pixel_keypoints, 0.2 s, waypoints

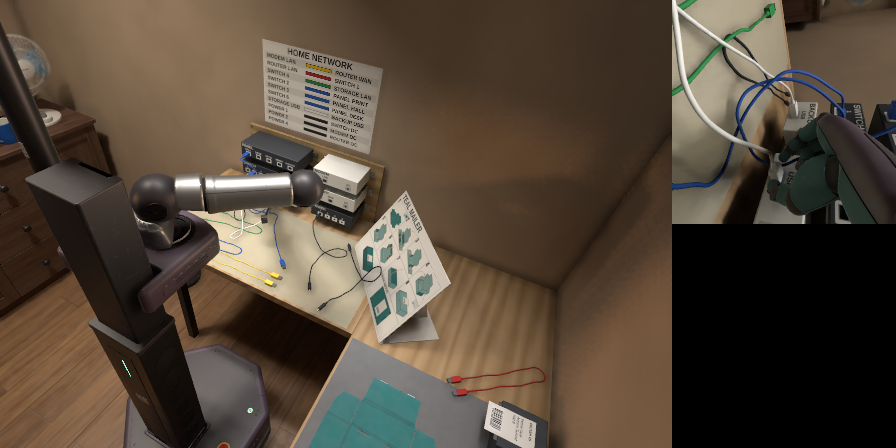R -256 -106 1539, 22 14 97, -88 -41 26, 12, tips 15 28 124, 15 67 125, 7 43 72, -10 41 65, -21 39 60. Base. Camera 997, 9 -76 -64

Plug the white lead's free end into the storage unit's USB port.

R422452499437464500432461498t500500500i500500500m500500502r500500501l500500500 B500500500
